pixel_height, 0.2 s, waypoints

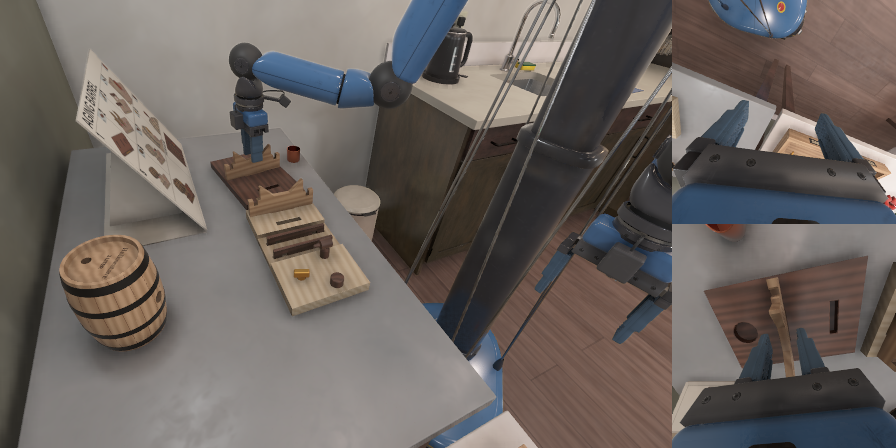R -179 438 810, 0 100 0, 59 0 -81, 36. L 376 356 298, -9 99 -8, 66 0 -75, 94. Base. Camera 515, 6 63 78, 100 -9 0

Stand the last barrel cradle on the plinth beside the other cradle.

R251138117500501499504 L581305158
